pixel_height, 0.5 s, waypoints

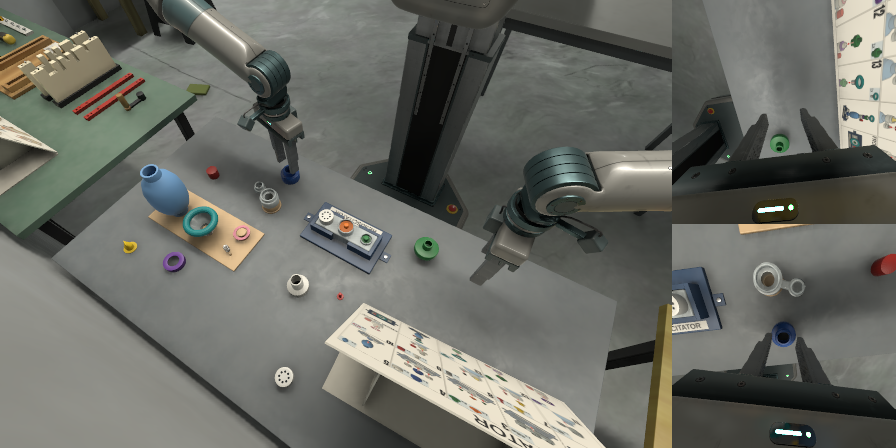R -146 652 588, 0 100 0, -68 0 73, 45. L 278 592 260, 0 100 0, -52 0 -85, 60. Base. Camera 713, -2 86 52, 100 2 0

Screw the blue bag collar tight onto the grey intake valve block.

R288168038500499500500 L483263122 B500500500
